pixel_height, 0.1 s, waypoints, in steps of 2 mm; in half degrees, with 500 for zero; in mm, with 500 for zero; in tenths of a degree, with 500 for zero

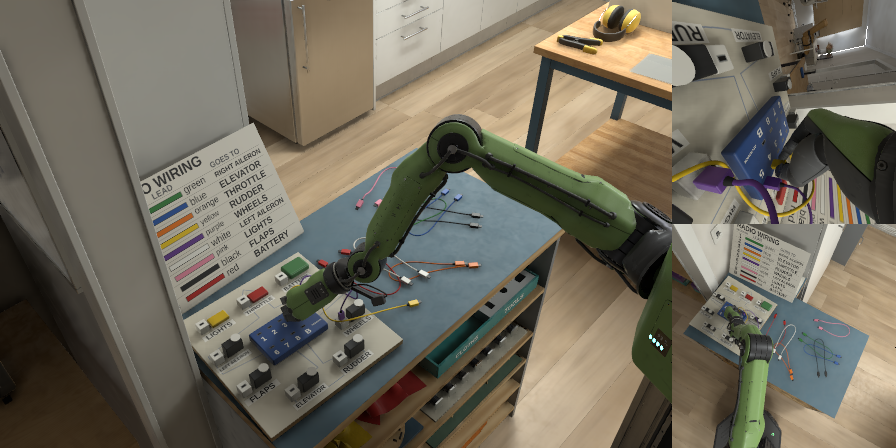R -136 1005 881, -47 73 50, -73 0 -68, 0, tips 13 38 124, 16 59 125, 7 45 63, -10 43 56. Base. Camera 1941, -3 66 75, 100 4 0

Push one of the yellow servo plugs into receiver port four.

R292309466499498500500t506528487i506470485m500500500r500500500 B500500500
